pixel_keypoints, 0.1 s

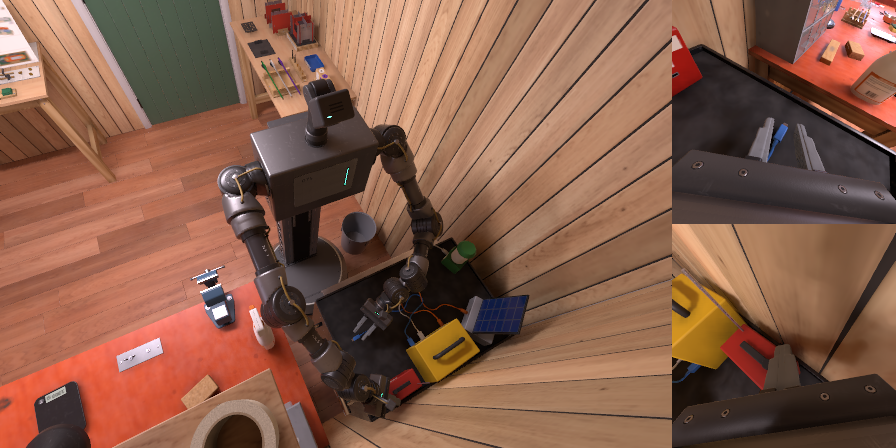R 192 568 1046, 68 49 54, -24 85 -47, 0. L 91 401 1202, -59 79 17, -75 -62 25, 29. Base. Camera 1280, 9 -47 -88

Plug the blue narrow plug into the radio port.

R535751500 L543627505518655505527669504 B500500500
